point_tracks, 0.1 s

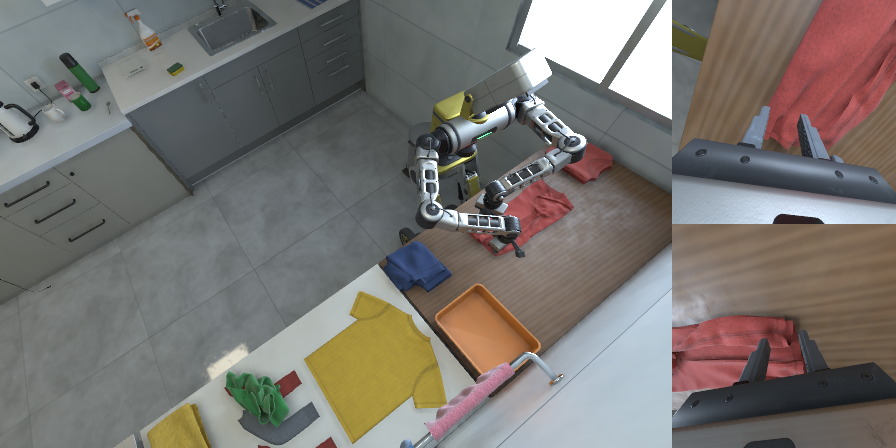R 672 97 1336, 25 42 87, -80 60 -6, 41. L 650 -27 1396, 24 46 85, 74 48 -47, 40. Base. Camera 1345, -14 -50 -86
0: (504.5, 235.3, 1.231)
1: (504.2, 242.0, 1.337)
2: (492.8, 251.0, 1.334)
10: (490.9, 202.1, 1.294)
11: (493.0, 219.9, 1.382)
12: (479.7, 213.4, 1.410)
base: (0.000, 0.000, 0.000)

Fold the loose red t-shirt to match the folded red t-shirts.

0: (504.6, 235.3, 1.231)
1: (504.3, 242.0, 1.337)
2: (492.9, 251.0, 1.334)
10: (487.4, 204.1, 1.293)
11: (490.5, 220.9, 1.382)
12: (476.3, 216.0, 1.408)
